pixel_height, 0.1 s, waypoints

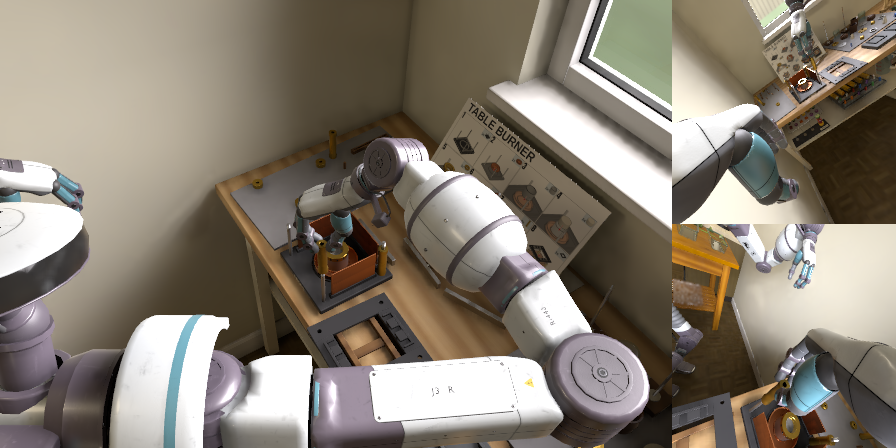R -27 885 737, -3 100 0, -97 -3 26, 9, tips 21 43 153, 34 72 154, 9 73 154. L -543 843 754, 0 100 1, -87 0 -48, 58, tips 21 -19 153, 30 -97 154, 6 -97 155. Base. Camera 1100, 0 75 66, 100 0 0

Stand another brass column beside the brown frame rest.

R322243210500500500491t502513496i498493497m500494498 L049221257500499500500t500500500i500500500m500500499 B500500500
